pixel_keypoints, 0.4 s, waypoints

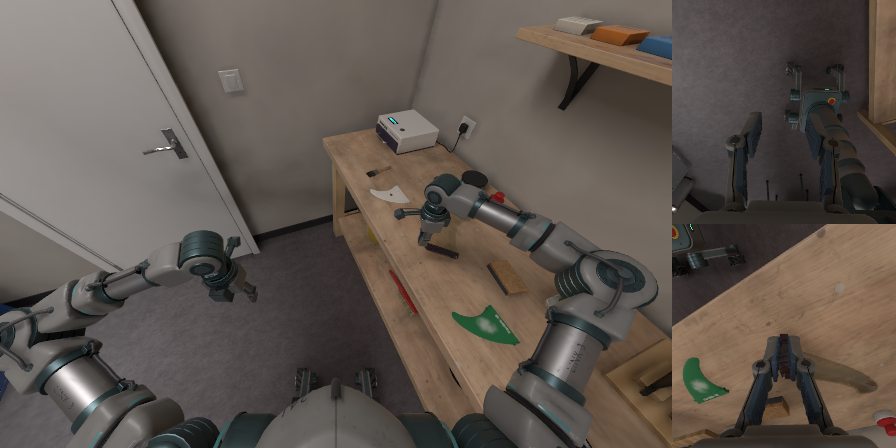R 284 52 732, 7 63 78, 12 -78 62, 9. L -247 189 586, 0 62 78, 100 1 0, 50. Base. Head 0 51. Camera 1585, 0 -62 -78

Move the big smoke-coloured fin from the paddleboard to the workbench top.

R588502557580538554580530545 L388576500419606500392606500 B500500500
